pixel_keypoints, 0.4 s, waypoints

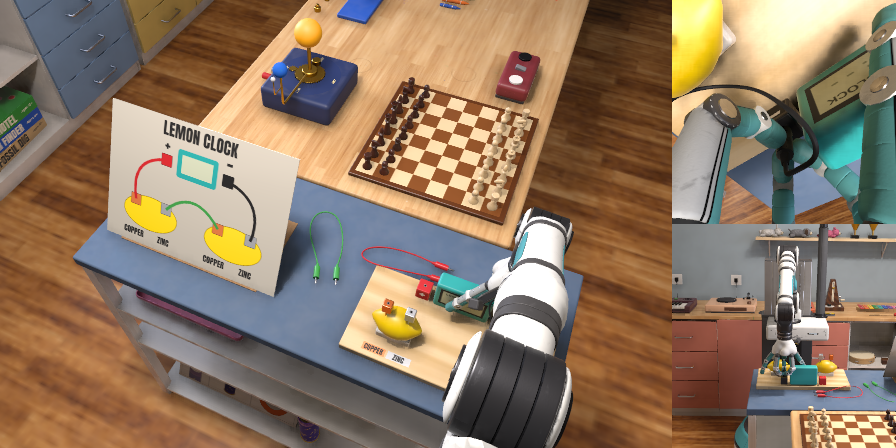R 319 167 1067, 0 60 80, 41 -73 55, 8, tips 0 -11 132, 96 -32 142, 7 10 132, -8 9 132, -89 -29 145. Base. Camera 1008, 0 -61 -79

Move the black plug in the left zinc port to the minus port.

R683579497665640496669618499t500500499i499500501m500500499r500500499l499500500 B500500500
